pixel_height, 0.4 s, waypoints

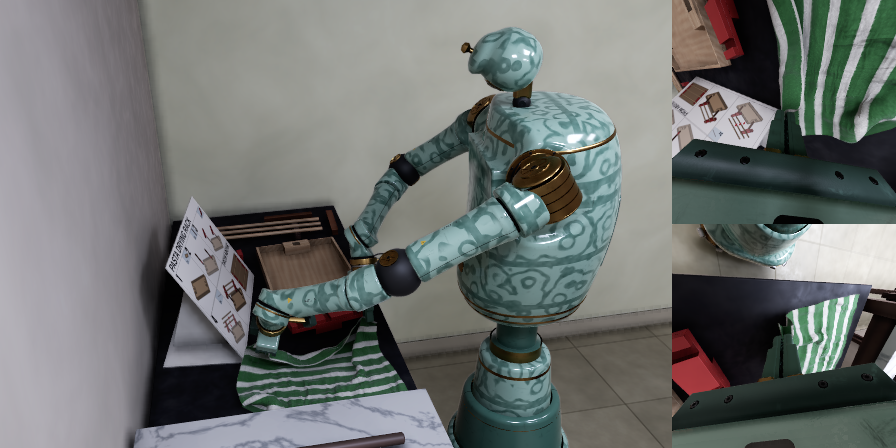R 53 917 1450, 6 91 -42, 43 -40 -81, 2. L -190 898 1313, -18 82 55, -15 53 -84, 2. Base. Camera 1002, -1 41 91, 100 3 0

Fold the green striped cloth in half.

R364324042491508495533 L270344088500500500532 B500500500
